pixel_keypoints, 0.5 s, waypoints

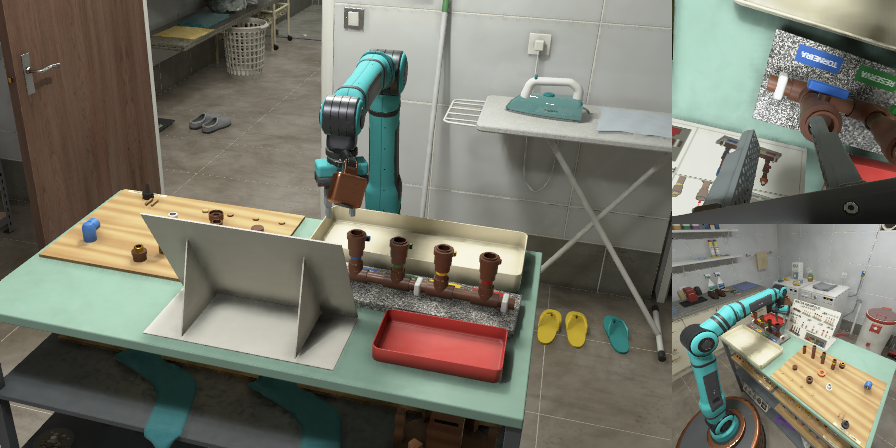R 10 -29 1712, -2 89 45, 98 -8 19, 43. Base. Camera 1811, 2 -89 -46

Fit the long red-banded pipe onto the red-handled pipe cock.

R421427548412501541435493551 B500500500
